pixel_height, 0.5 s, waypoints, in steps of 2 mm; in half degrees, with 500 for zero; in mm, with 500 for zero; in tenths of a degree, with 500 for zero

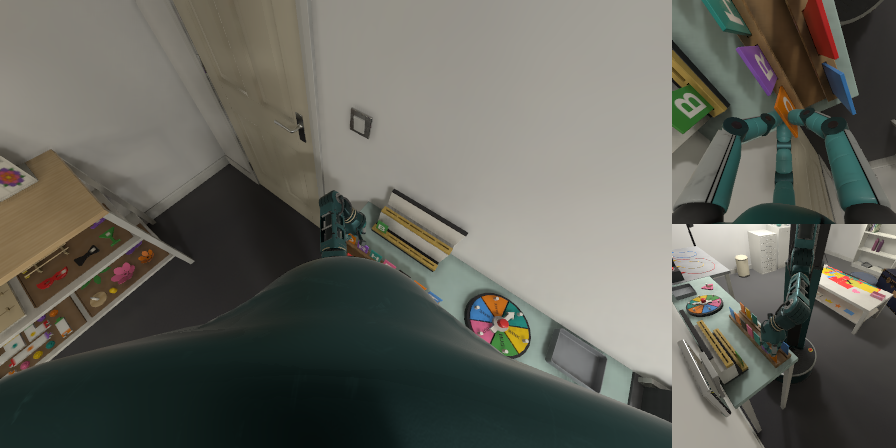R 64 829 391, 4 100 5, -99 3 16, 5, tips 0 -11 153, 12 7 153, -7 4 153. Base. Camera 1717, 0 89 47, 100 0 0

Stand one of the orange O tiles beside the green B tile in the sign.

R354224482500500500533t500532478i462478466m534480465 B500500500
